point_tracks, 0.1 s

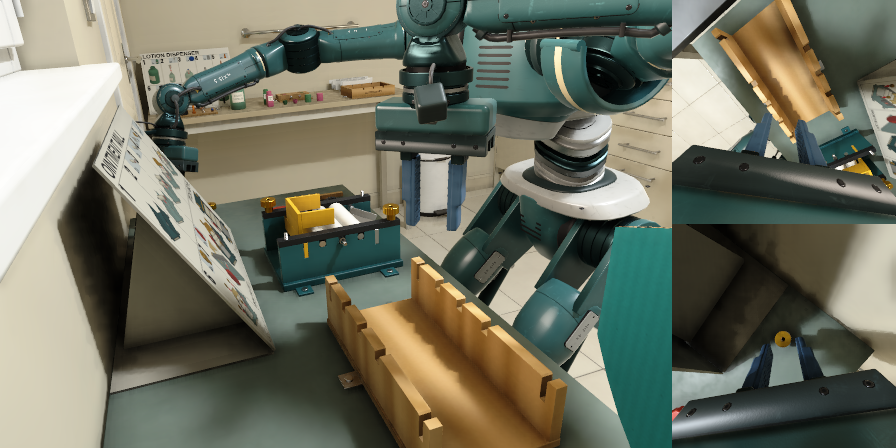R -337 -33 994, -7 100 6, -93 -8 35, 33. L 104 -10 538, 6 92 38, -90 -12 43, 33. Base. Camera 384, -6 -92 -38
0: (167.8, 145.5, 0.986)
1: (176.2, 207.4, 0.984)
2: (154.3, 205.4, 1.003)
10: (434.2, 100.5, 0.492)
11: (408.3, 211.2, 0.549)
12: (457.0, 216.9, 0.526)
base: (0.000, 0.000, 0.000)

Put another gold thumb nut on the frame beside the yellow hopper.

0: (167.5, 149.5, 0.985)
1: (177.3, 211.5, 0.983)
2: (152.5, 209.2, 1.004)
